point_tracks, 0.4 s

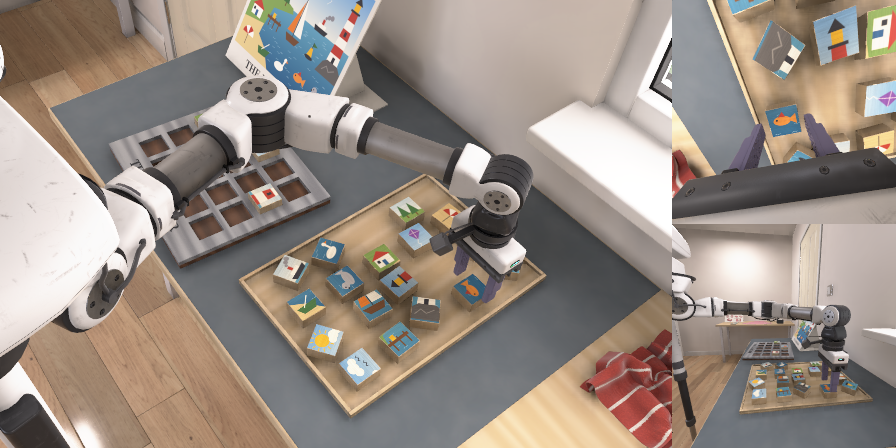R 221 91 1149, -3 65 76, -59 -63 50, 55. Base. Camera 982, 3 -64 -76
0: (488.5, 232.0, 1.057)
1: (490.2, 295.7, 1.130)
2: (457.7, 264.4, 1.168)
base: (0.000, 0.000, 0.000)

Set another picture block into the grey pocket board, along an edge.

0: (486.0, 241.0, 1.073)
1: (487.9, 303.1, 1.146)
2: (455.7, 272.1, 1.183)
